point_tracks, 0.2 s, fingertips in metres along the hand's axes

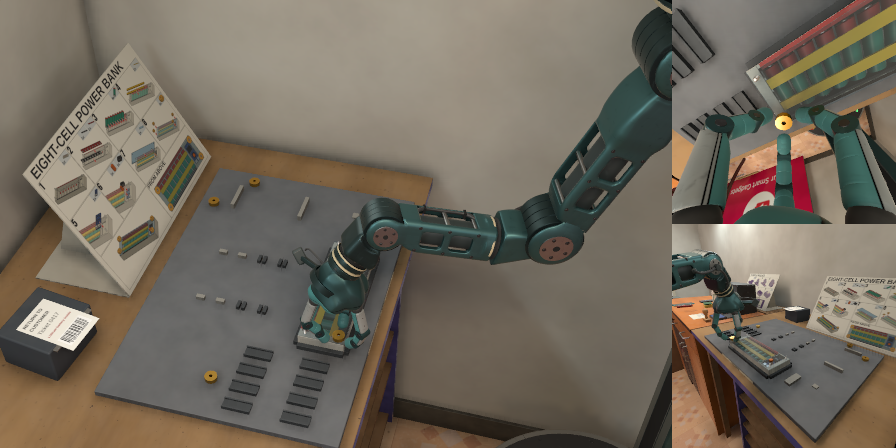R 5 183 1569, 1 73 68, 96 -19 19, 33, tips 0 -24 153, 21 12 153, -22 13 153. Base. Camera 1267, 0 -73 -68
0: (337.7, 282.3, 1.487)
1: (322.9, 334.4, 1.564)
2: (353.0, 327.9, 1.574)
3 thumb: (0.000, -0.024, 0.153)
4 index: (0.021, 0.012, 0.153)
5 middle: (-0.022, 0.013, 0.153)
base: (0.000, 0.000, 0.000)

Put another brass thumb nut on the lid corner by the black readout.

0: (337.6, 276.7, 1.478)
1: (323.4, 329.3, 1.555)
2: (352.5, 323.0, 1.565)
3 thumb: (0.000, -0.025, 0.153)
4 index: (0.020, 0.012, 0.153)
5 middle: (-0.020, 0.012, 0.152)
